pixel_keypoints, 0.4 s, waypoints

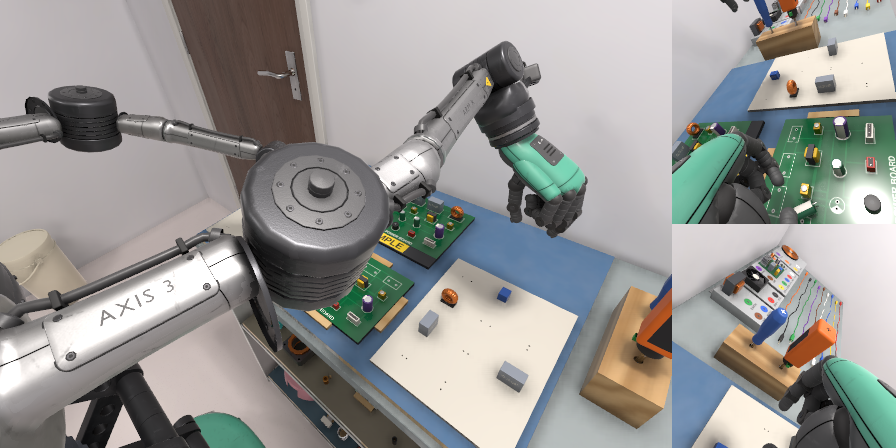R 291 -3 490, 10 76 64, 71 40 -58, 21, tips 15 21 124, 15 71 125, 7 44 74, -10 40 66, -21 39 59. L -1 55 682, 8 88 47, -98 -1 18, 12, tips 18 -28 107, 18 -66 108, 6 -43 74, -10 -40 66, -22 -39 59. Base. Camera 551, -10 -76 -64

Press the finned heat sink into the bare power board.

R725385500681486503714505498t500500500i500500500m500500500r500500500l500500500 L496478530494555527506555529t500500500i500500500m500500500r500500499l500500500 B500500500
